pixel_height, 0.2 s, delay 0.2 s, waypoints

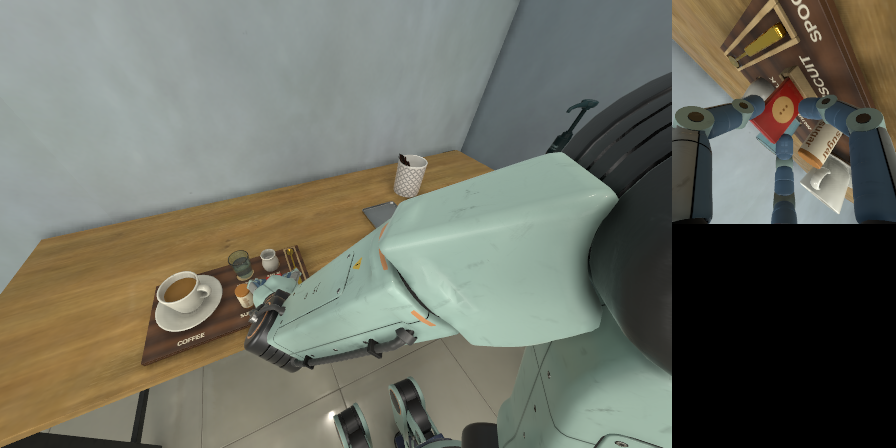R -144 478 292, -29 67 69, -72 32 -62, 37, tips 0 -28 146, 20 12 146, -24 15 147. Base. Head -22 43. Camera 550, 0 68 73, 100 0 0

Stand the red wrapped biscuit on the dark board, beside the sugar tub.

R276287063499500500485t500504499i499500500m503497499 B500500500
